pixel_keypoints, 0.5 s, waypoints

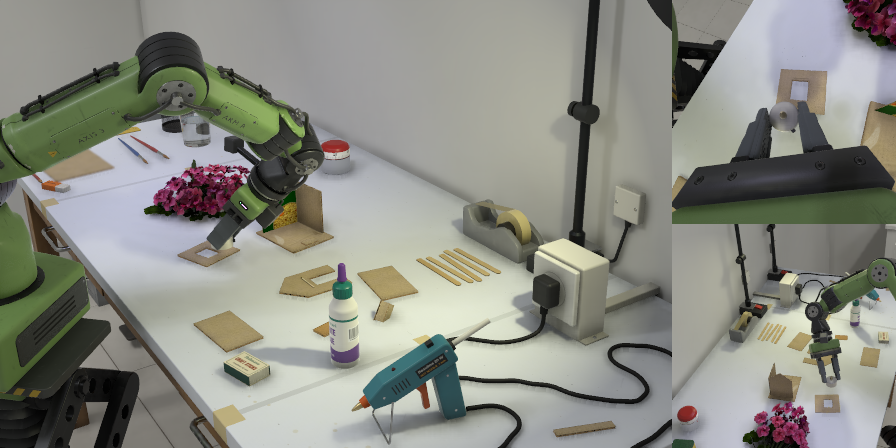R -186 16 1530, -58 59 56, 41 -38 83, 35. Camera 686, -4 -91 -41

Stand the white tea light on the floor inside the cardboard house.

R443444498411501526437491511
